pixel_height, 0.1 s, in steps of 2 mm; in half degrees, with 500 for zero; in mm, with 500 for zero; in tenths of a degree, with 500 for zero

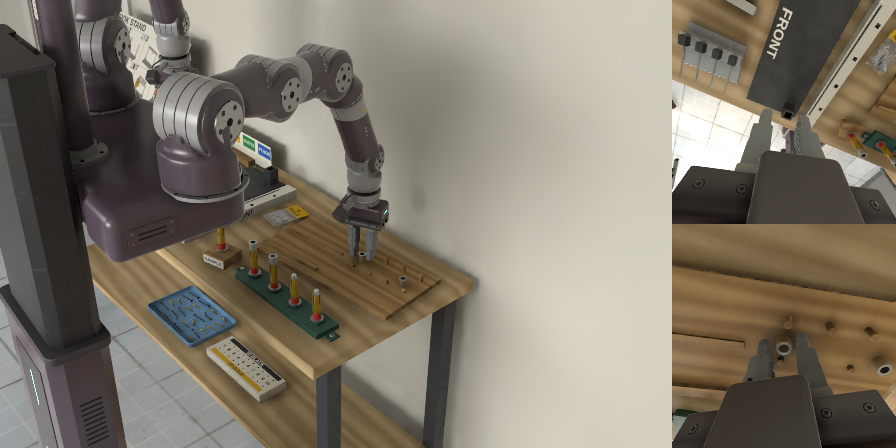R 58 963 1491, 0 100 0, 92 0 -40, 27. L -351 767 1735, 0 100 0, 83 0 -55, 27. Base. Camera 1749, 0 52 86, 100 0 0

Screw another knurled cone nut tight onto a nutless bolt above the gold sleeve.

R362251391500500500500 L180118491 B500500500
